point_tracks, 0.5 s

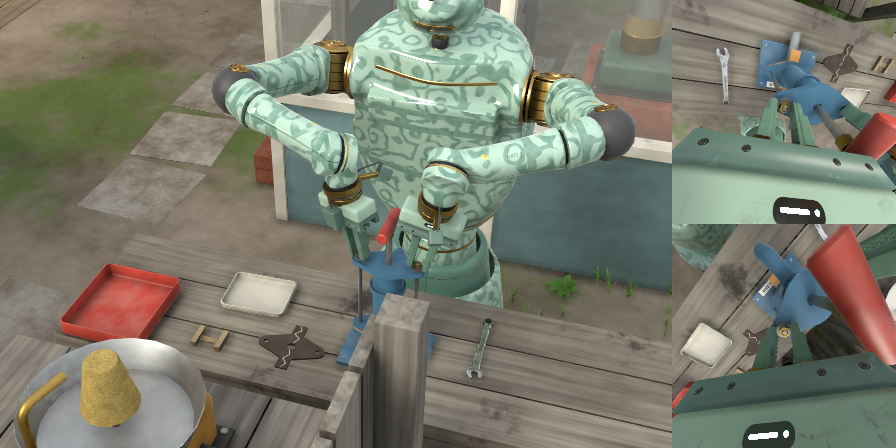R 43 48 1713, 22 81 54, 62 31 -72, 19. L 152 68 1682, -17 74 65, -93 -34 14, 19. Base. Camera 1316, -2 -80 -60
0: (344.4, 195.3, 1.648)
1: (351.5, 245.4, 1.727)
2: (364.9, 252.5, 1.699)
10: (434.0, 211.1, 1.604)
11: (408.0, 256.6, 1.685)
12: (428.2, 264.1, 1.679)
base: (0.000, 0.000, 0.000)

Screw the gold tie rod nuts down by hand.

0: (344.4, 195.6, 1.648)
1: (353.4, 249.1, 1.717)
2: (363.5, 249.2, 1.709)
10: (434.4, 211.6, 1.603)
11: (413.0, 260.8, 1.678)
12: (423.4, 260.6, 1.684)
